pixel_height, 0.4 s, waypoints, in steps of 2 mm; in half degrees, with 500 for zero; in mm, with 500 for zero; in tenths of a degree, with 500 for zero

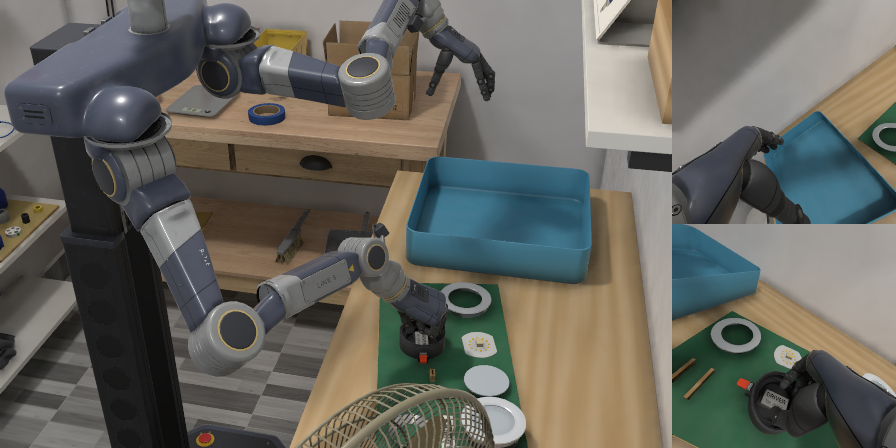R 139 965 1188, -1 97 23, 100 2 -7, 16, tips 15 25 124, 15 68 125, 6 43 74, -10 40 66, -22 39 59. L 241 658 1580, 0 100 0, -97 0 23, 96, tips 15 12 123, 21 -106 124, 4 -106 125, -13 -107 122, -28 -104 102. Base. Camera 1839, -1 52 85, 100 2 0

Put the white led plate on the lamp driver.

R450316450488495498494t501505500i500496500m500500500r500500500l501500499 L458091591 B500500500
